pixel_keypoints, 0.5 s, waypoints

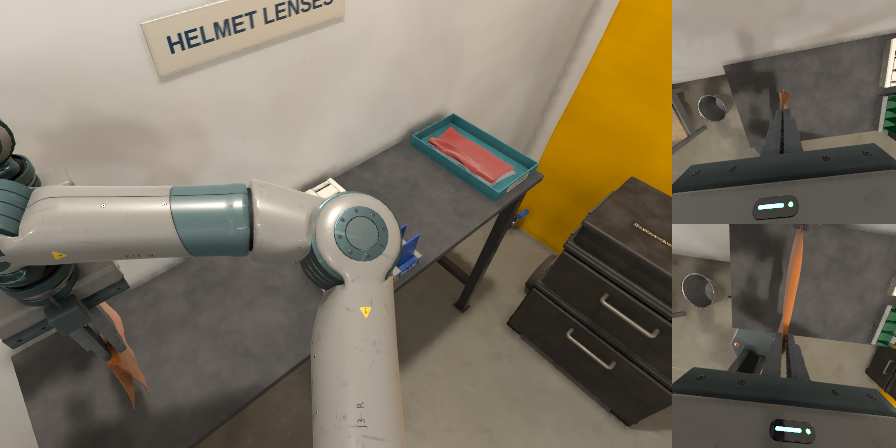R -317 171 569, -1 65 76, 79 -46 41, 8. L -425 67 658, -1 66 75, 79 -46 42, 2. Base. Camera 829, 1 -65 -76

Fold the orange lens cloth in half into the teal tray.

R234615499267688501284673497 L199485499245556498234564501 B539420500
